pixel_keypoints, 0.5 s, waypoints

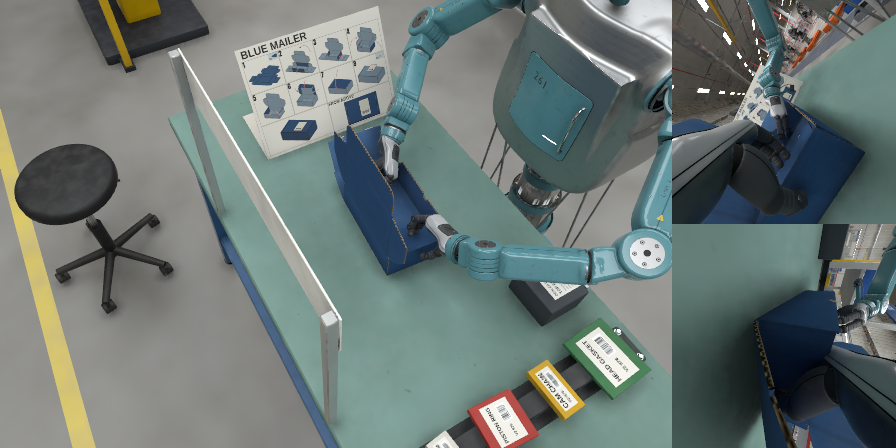R 73 -100 1402, -76 57 33, 37 79 -49, 0, tips 17 39 124, 26 50 125, 5 53 125. L 198 43 1259, -42 36 84, 30 92 -25, 46, tips 15 -14 124, 21 -77 126, 4 -73 125. Base. Camera 1135, 0 -56 -83

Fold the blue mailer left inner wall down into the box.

R562403506525440505528448505t506519492i494485493m500498499 L607491511587546502575515507t501495500i500504499m500500500 B500500500
